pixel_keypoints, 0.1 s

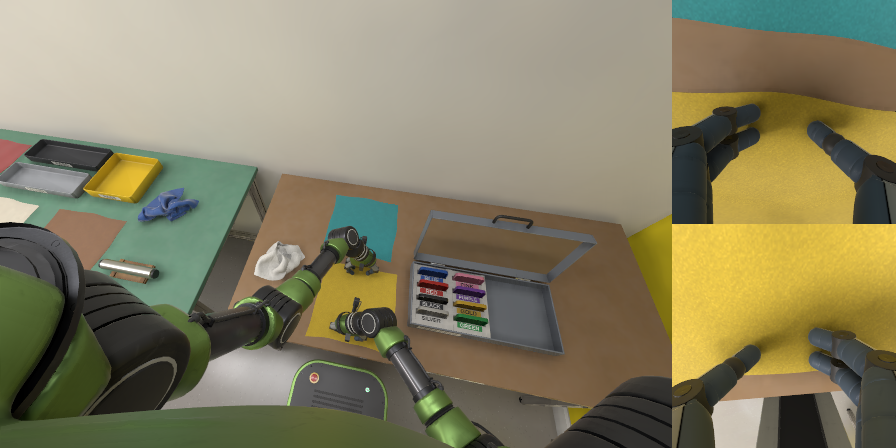R 42 363 915, 0 53 85, 98 18 -12, 42, tips 0 -29 145, 12 29 146, -12 29 146. L 92 178 1032, 0 53 85, 98 18 -11, 41, tips 0 29 145, 12 -29 146, -12 -29 146. Base. Camera 1825, 0 -53 -85

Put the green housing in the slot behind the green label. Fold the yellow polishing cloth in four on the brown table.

R513649502507659500517663503t500514496i500489497m500489497 L526549503528571503517567501t500487496i500510498m500510498 B500500500
